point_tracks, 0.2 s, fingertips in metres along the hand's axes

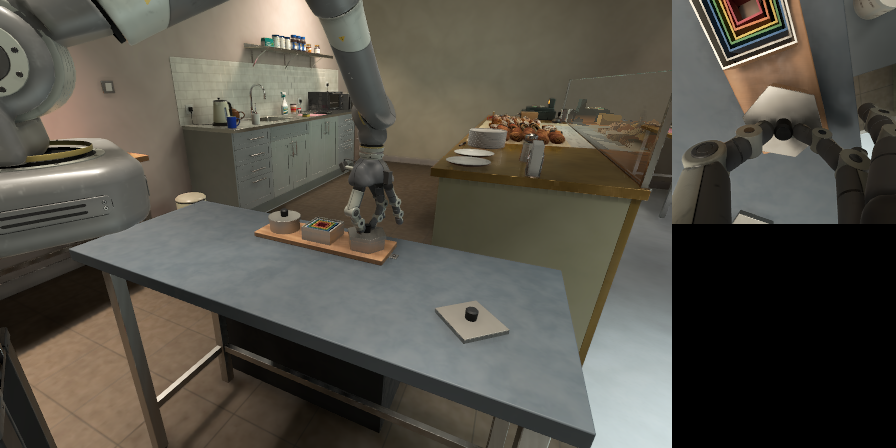R 82 -1 910, -2 93 37, 74 -23 63, 21, tips 0 -24 175, 30 94 176, 0 20 176, -30 99 175. Base. Camera 1271, 0 -93 -38
0: (368.9, 178.2, 0.866)
1: (360.8, 224.3, 0.897)
2: (371.4, 220.7, 0.923)
3 thumb: (0.000, -0.024, 0.175)
4 index: (0.030, 0.094, 0.176)
5 middle: (0.000, 0.020, 0.176)
6 ring: (-0.030, 0.099, 0.175)
base: (0.000, 0.000, 0.000)

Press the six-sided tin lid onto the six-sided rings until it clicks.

0: (368.8, 177.9, 0.865)
1: (360.5, 224.2, 0.896)
2: (371.7, 220.4, 0.924)
3 thumb: (0.000, -0.026, 0.174)
4 index: (0.030, 0.098, 0.174)
5 middle: (0.000, 0.023, 0.176)
6 ring: (-0.030, 0.102, 0.173)
base: (0.000, 0.000, -0.001)
